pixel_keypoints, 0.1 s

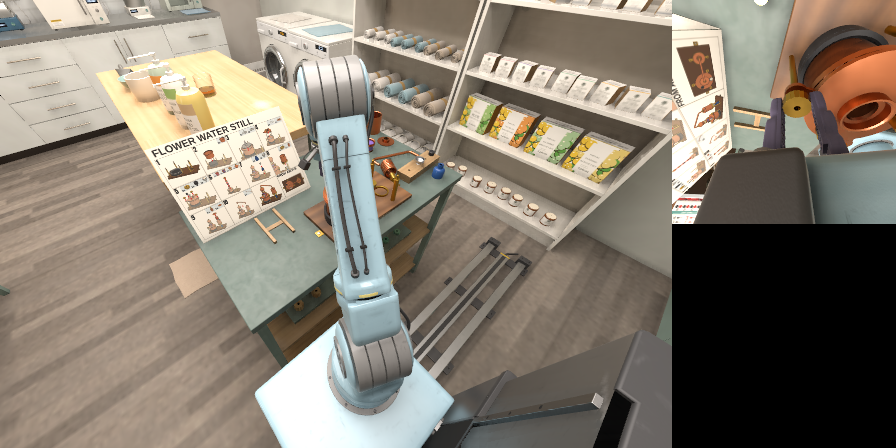R -38 -166 818, 0 66 75, 94 27 -23, 26. Base. Camera 643, 0 -66 -75

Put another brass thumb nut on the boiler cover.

R487370506486419504490423506
